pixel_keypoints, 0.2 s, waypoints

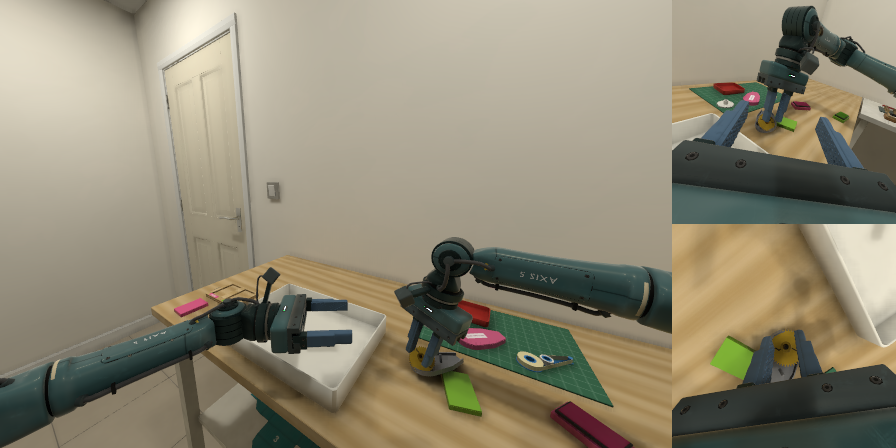R 165 254 444, -19 95 25, -56 -31 77, 27. L 14 177 415, 100 -1 3, 3 19 -98, 85. Base. Camera 389, 0 -98 -19

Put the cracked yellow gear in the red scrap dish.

R601618512593707514573681512 L442643501 B500500500
